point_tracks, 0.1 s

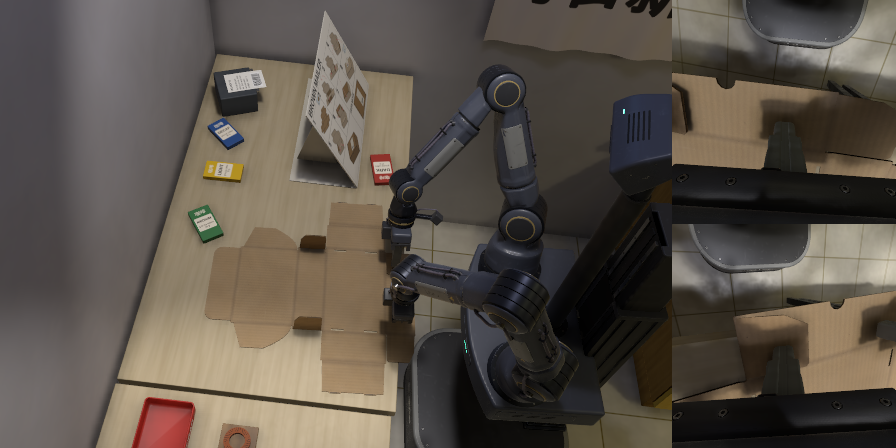R 154 97 1742, -6 84 54, -1 54 -84, 0. L 150 217 1655, -5 48 87, -3 87 -49, 0. Base. Camera 1485, 6 -58 -81
0: (399.9, 221.6, 1.677)
1: (394.5, 258.5, 1.751)
2: (395.0, 263.0, 1.734)
10: (403.1, 292.3, 1.550)
11: (396.4, 315.6, 1.650)
12: (396.3, 307.9, 1.660)
base: (0.000, 0.000, 0.000)

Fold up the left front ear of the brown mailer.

0: (399.9, 222.6, 1.680)
1: (394.5, 259.4, 1.754)
2: (395.0, 264.0, 1.737)
10: (403.9, 308.7, 1.521)
11: (397.0, 333.4, 1.618)
12: (396.9, 325.6, 1.628)
